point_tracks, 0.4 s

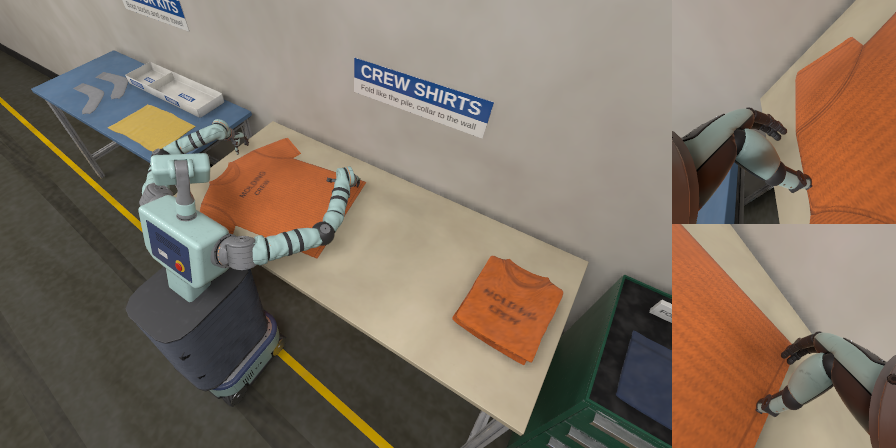R 76 -157 1790, 3 64 77, 45 -70 56, 63, tips 13 2 105, 18 77 105, 3 78 105. L -475 -384 1953, 3 64 77, -46 70 -56, 63, tips 13 -2 105, 18 -77 105, 4 -77 105. Base. Camera 1317, -3 -64 -77
0: (351.4, 170.1, 1.697)
1: (347.5, 195.2, 1.767)
2: (355.1, 183.5, 1.813)
3: (0.013, 0.002, 0.105)
4: (0.018, 0.077, 0.105)
5: (0.003, 0.078, 0.105)
10: (235.8, 127.5, 1.861)
11: (236.3, 152.0, 1.930)
12: (246.1, 142.4, 1.976)
13: (0.013, -0.002, 0.105)
14: (0.018, -0.077, 0.105)
15: (0.004, -0.077, 0.105)
base: (0.000, 0.000, 0.000)

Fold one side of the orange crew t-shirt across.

0: (351.1, 171.9, 1.706)
1: (347.3, 196.8, 1.775)
2: (354.9, 185.1, 1.822)
3: (0.013, 0.001, 0.105)
5: (0.003, 0.077, 0.105)
10: (237.4, 133.0, 1.885)
11: (237.8, 157.0, 1.954)
12: (247.5, 147.3, 2.001)
14: (0.018, -0.078, 0.105)
15: (0.004, -0.078, 0.105)
